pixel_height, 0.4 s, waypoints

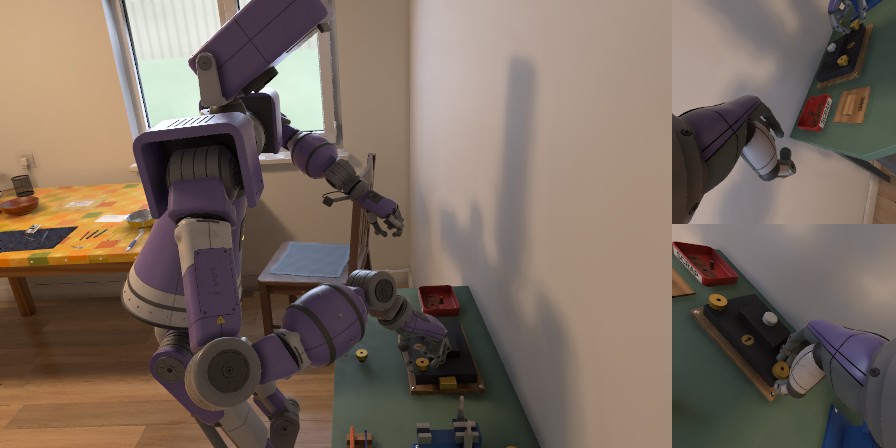R 131 628 781, 0 100 -1, 96 0 28, 28, tips 11 25 124, 24 68 125, 6 69 125, -10 43 56. L 118 549 1209, 34 94 6, -71 22 67, 10, tips 18 -29 107, 18 -64 108, 6 -44 74, -10 -41 66. Base. Camera 686, -2 38 92, 100 6 0

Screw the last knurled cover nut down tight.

R422361058501432501478t505510499i500495499m500495499r500497510 L391236137t500501500i500500500m500500500r500500499
